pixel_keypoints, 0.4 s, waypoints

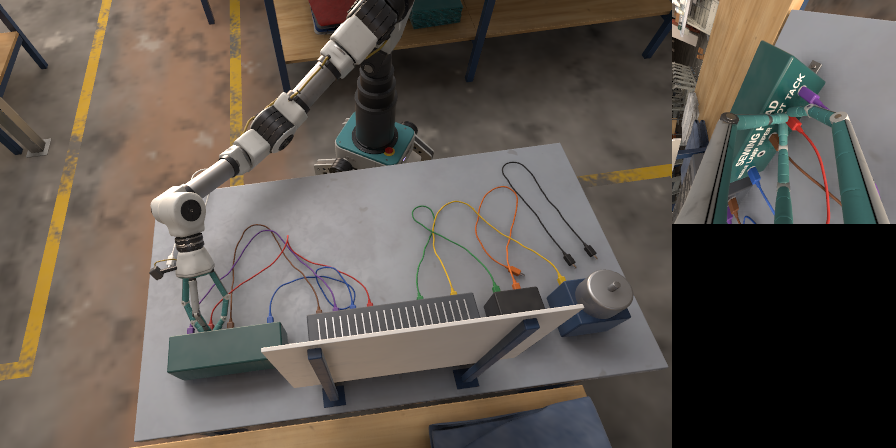R -293 251 1000, 14 97 20, -4 -20 98, 4, tips 0 1 194, 11 5 199, -11 5 198. Base. Camera 1039, -6 -49 -87

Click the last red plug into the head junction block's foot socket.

R363595505370675488376659518t500515494i465480481m535482482 B500500500
